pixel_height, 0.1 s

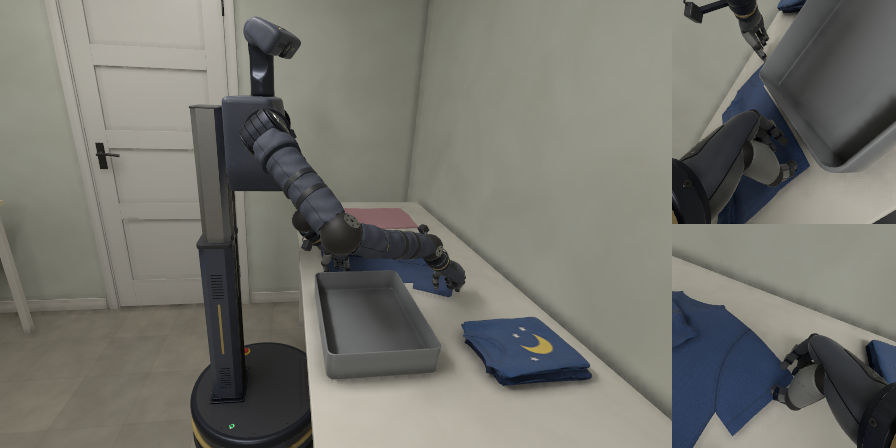R 365 562 987, -5 93 37, 99 0 13, 16, tips 15 25 124, 15 68 125, 6 43 74, -10 40 66, -21 39 59. L 21 561 1031, 0 99 17, -100 0 2, 16, tips 15 -25 124, 15 -69 125, 6 -43 75, -10 -40 67, -22 -39 59. Base. Camera 592, 1 35 94, 100 -4 0

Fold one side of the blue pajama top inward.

R442287022500500500501t500500500i500501500m500500500r500500500l500500500 L335276023500500500501t500500500i500500500m500500500r500500500l500500500 B500500500
